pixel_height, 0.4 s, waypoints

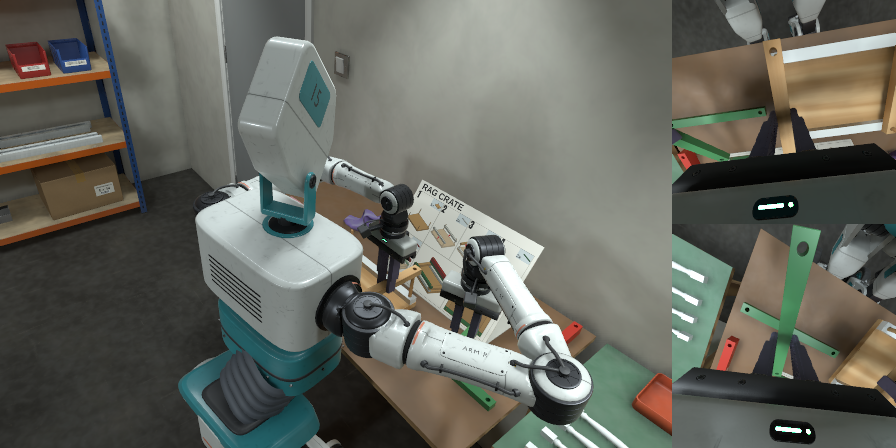R 323 812 749, 0 100 0, -83 0 55, 24. L 165 807 930, 0 100 0, -60 0 80, 24. Base. Camera 941, 2 56 83, 100 -4 0

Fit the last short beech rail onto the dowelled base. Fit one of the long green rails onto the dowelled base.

R460339128500500500488 L384291107500500501488 B500500500
